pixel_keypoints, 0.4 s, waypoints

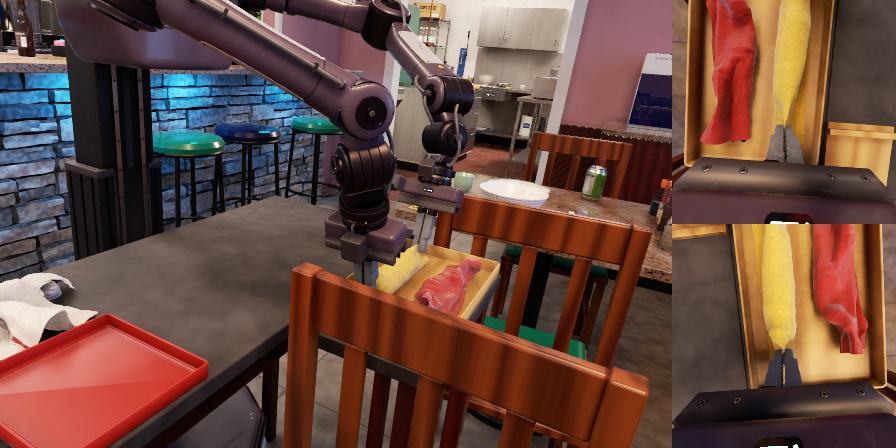R 47 98 753, 5 85 53, 86 23 -46, 3. L 160 41 933, -21 97 10, -86 -23 46, 2. Base. Camera 379, 8 -94 -33

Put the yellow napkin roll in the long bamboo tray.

R528501502522594503537603500 L595445502575533504588539501 B500500500
